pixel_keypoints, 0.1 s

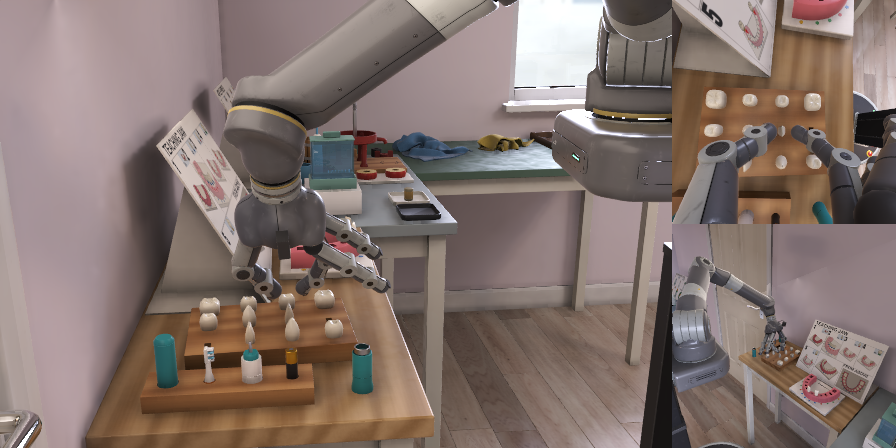R -66 83 953, 3 71 70, 99 -11 7, 18, tips 0 -22 176, 30 124 157, 0 20 178, -30 124 157. Base. Camera 435, -2 -96 -28

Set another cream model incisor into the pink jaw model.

R444512505436606504466600505t500499500i500499501m500501500r500500500 B500500500
